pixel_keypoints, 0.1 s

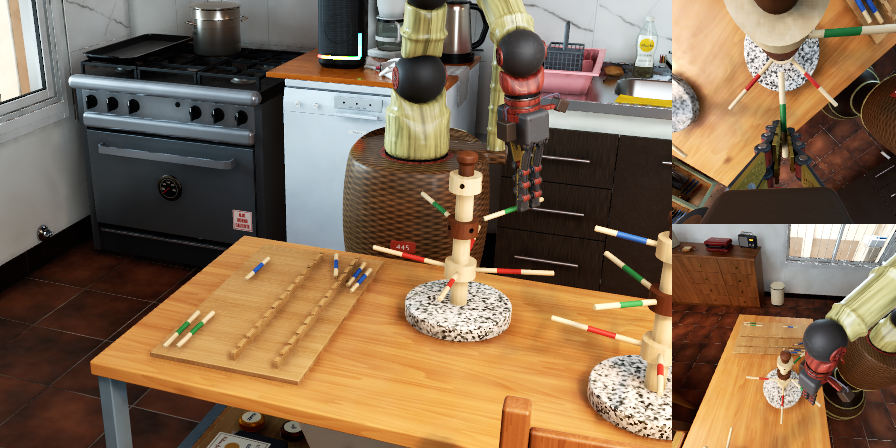R 354 -48 1628, 12 89 43, -43 -34 83, 8. Base. Camera 795, 0 -92 -38

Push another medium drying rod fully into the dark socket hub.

R683374499688466501681461497 B500500500
